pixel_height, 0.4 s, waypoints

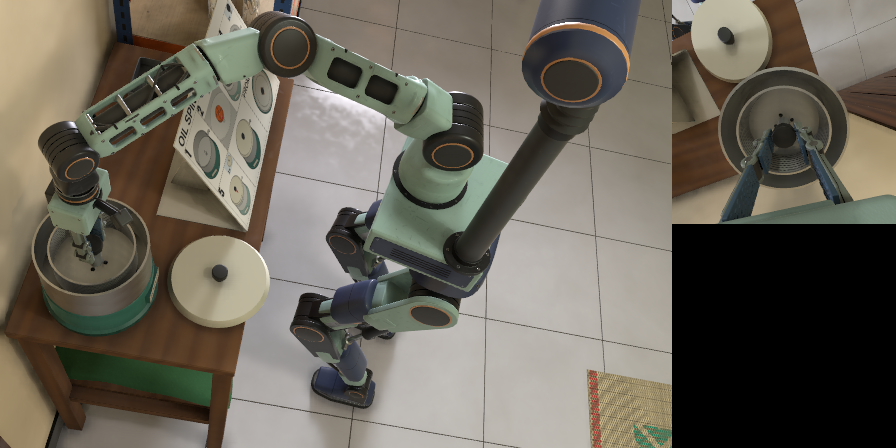R -232 1199 616, 0 100 0, -24 0 -97, 36. Base. Camera 1375, 15 86 50, 99 -17 0

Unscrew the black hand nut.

R091242175500501500511 B500500500
